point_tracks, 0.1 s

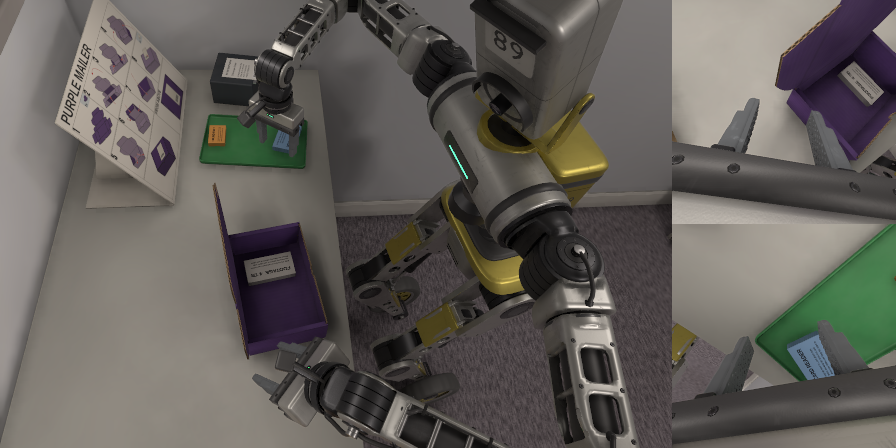R -134 -186 1069, -8 55 83, -88 -43 21, 70. L -99 222 730, -65 0 76, 56 -67 49, 52. Base. Camera 892, 8 -54 -84
0: (275.4, 103.2, 0.970)
1: (293.7, 150.6, 1.060)
2: (260.7, 135.1, 1.079)
10: (320.5, 383.1, 0.639)
11: (286.6, 345.4, 0.748)
12: (258.1, 382.6, 0.712)
base: (0.000, 0.000, 0.000)

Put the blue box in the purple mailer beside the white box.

0: (280.9, 90.0, 1.003)
1: (299.4, 134.8, 1.098)
2: (264.6, 123.8, 1.109)
10: (320.6, 383.0, 0.639)
11: (286.7, 345.4, 0.748)
12: (258.2, 382.6, 0.712)
